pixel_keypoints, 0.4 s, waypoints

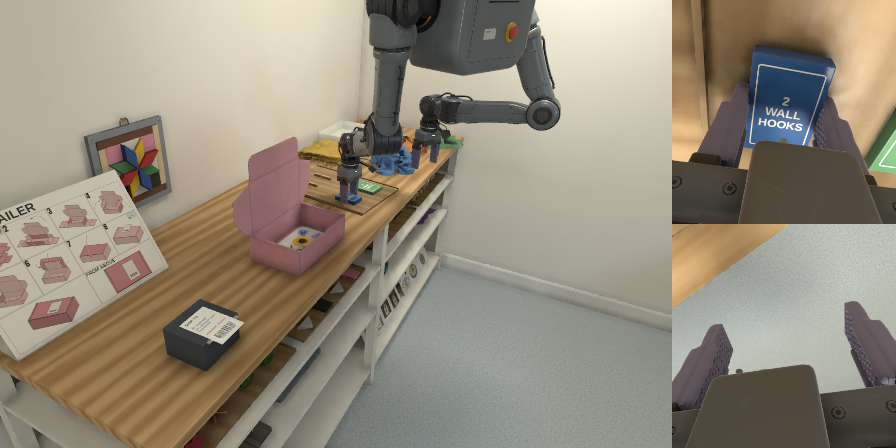R 324 -227 1703, -4 88 48, 76 -29 59, 94. L 47 -101 1722, -3 88 47, 57 -37 74, 53. Base. Camera 1586, 3 -88 -47

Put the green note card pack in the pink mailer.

R591359500576411498597402502 L513410498516451496507459501 B500500500
